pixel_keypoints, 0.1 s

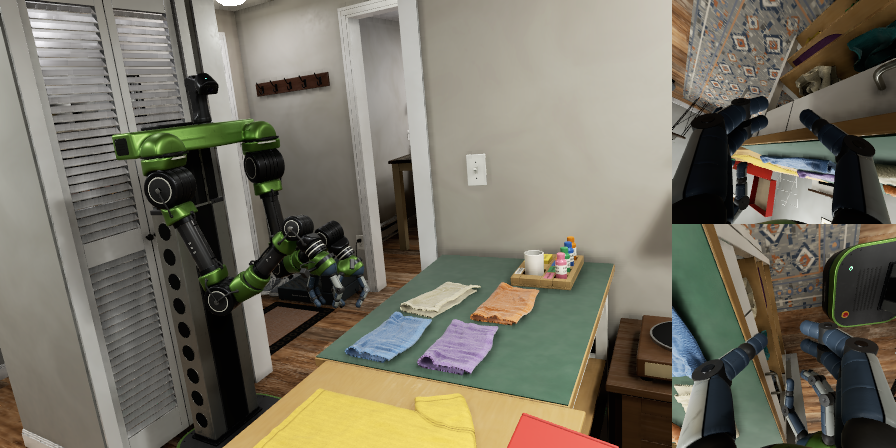R -25 228 1521, 13 97 21, -80 -2 59, 36, tips 0 -27 145, 12 26 146, -12 26 147. L 45 250 1651, -1 95 -32, 99 6 13, 34, tips 0 26 145, 12 -25 147, -12 -25 146. Base. Camera 1437, -12 -97 -22

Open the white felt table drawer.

R485556500499616498482613502t500500500i500500500m500501500 L513567507520620500507619497t500500500i500501500m500500500 B500500500
